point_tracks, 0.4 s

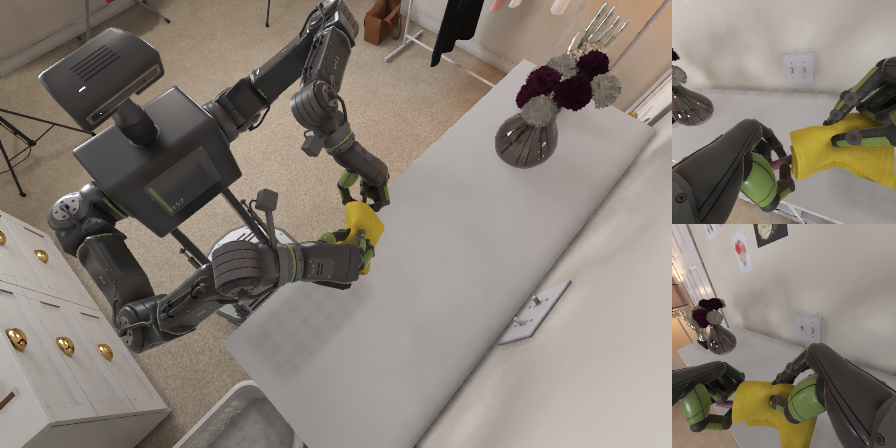R 41 26 611, 42 -27 87, 89 29 -34, 7, tips 18 26 125, 24 47 125, 8 49 125, -10 43 56, -22 42 51. L 54 -28 690, -5 78 63, -98 -14 10, 1, tips 17 -34 106, 18 -56 109, 6 -45 62, -10 -43 56, -22 -42 50. Camera 723, -3 -43 -90
0: (328.4, 262.7, 0.507)
1: (351.0, 235.2, 0.615)
2: (365.0, 239.8, 0.606)
3: (0.018, 0.026, 0.125)
4: (0.024, 0.047, 0.125)
5: (0.008, 0.049, 0.125)
6: (-0.010, 0.043, 0.056)
7: (-0.022, 0.042, 0.051)
10: (368.8, 155.1, 0.615)
11: (356.9, 208.5, 0.691)
12: (367.5, 210.0, 0.689)
13: (0.017, -0.034, 0.106)
14: (0.018, -0.056, 0.109)
15: (0.006, -0.045, 0.062)
16: (-0.010, -0.043, 0.056)
17: (-0.022, -0.042, 0.050)

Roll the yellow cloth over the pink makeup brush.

0: (330.0, 263.3, 0.507)
1: (352.9, 236.6, 0.615)
2: (363.3, 240.1, 0.609)
3: (0.018, 0.059, 0.113)
4: (0.018, 0.033, 0.118)
5: (0.004, 0.037, 0.118)
7: (-0.021, 0.042, 0.051)
10: (368.8, 155.0, 0.615)
11: (357.2, 208.5, 0.691)
12: (367.1, 209.9, 0.689)
13: (0.019, -0.041, 0.102)
14: (0.020, -0.046, 0.104)
16: (-0.010, -0.044, 0.056)
17: (-0.022, -0.042, 0.051)
